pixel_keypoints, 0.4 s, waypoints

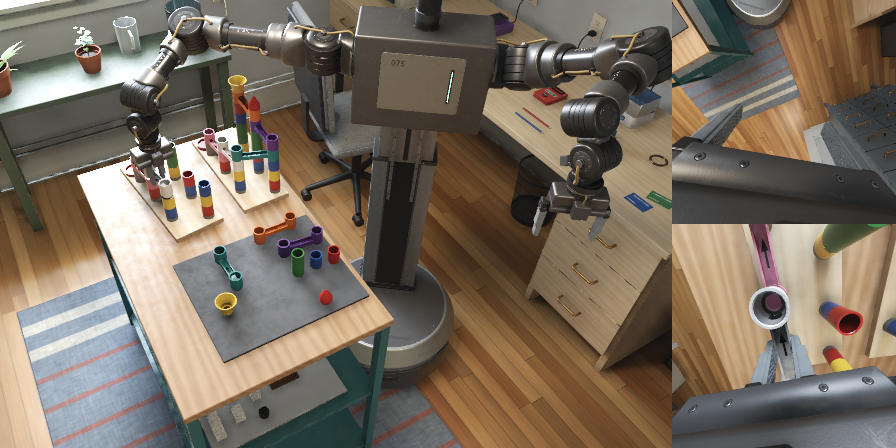R -531 -135 1837, -3 71 70, 79 -42 45, 21. L 497 17 1342, -3 71 70, 99 10 -6, 110. Base. Camera 1368, 3 -70 -71

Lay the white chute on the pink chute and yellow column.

R315387504320436506325432501 L743449500 B500500500
